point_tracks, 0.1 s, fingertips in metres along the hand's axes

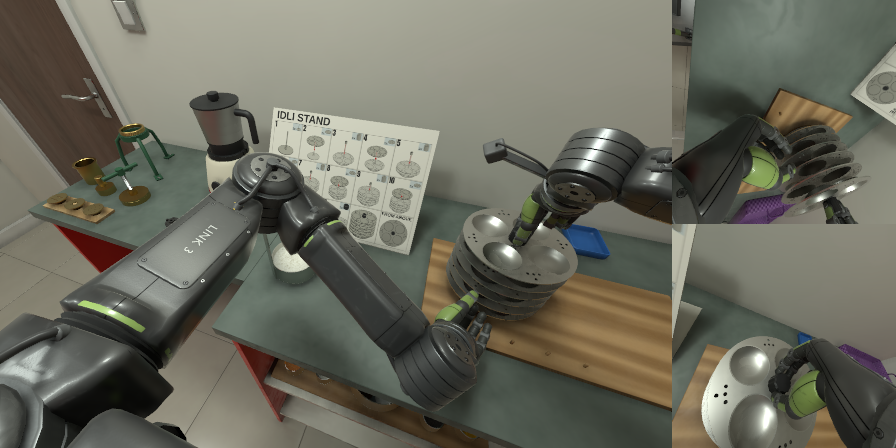R 337 17 506, -1 72 69, 66 -52 55, 22, tips 14 27 124, 24 64 125, 6 63 125, -10 41 57, -22 41 51. L 229 134 482, 71 -46 54, 2 -75 -66, 13, tips 15 -33 124, 21 -61 125, 4 -61 125, -13 -61 121, -28 -63 110. Base. Camera 543, 0 -73 -68
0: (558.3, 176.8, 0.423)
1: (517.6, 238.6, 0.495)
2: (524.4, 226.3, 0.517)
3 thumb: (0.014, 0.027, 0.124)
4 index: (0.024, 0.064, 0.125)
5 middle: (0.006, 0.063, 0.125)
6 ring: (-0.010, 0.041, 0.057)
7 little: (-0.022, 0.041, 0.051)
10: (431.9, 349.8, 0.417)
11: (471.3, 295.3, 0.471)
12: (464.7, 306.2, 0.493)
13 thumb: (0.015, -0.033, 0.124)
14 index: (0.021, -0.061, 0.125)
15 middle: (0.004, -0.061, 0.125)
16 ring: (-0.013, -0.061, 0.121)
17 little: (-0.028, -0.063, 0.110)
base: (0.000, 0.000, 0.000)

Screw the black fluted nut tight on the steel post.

0: (557.2, 177.3, 0.424)
1: (514.9, 234.7, 0.503)
2: (526.1, 231.0, 0.510)
3 thumb: (0.018, 0.049, 0.117)
4 index: (0.022, 0.053, 0.122)
5 middle: (0.006, 0.053, 0.120)
6 ring: (-0.010, 0.042, 0.057)
7 little: (-0.021, 0.041, 0.052)
10: (431.8, 349.7, 0.417)
11: (471.2, 295.3, 0.471)
12: (464.7, 306.1, 0.493)
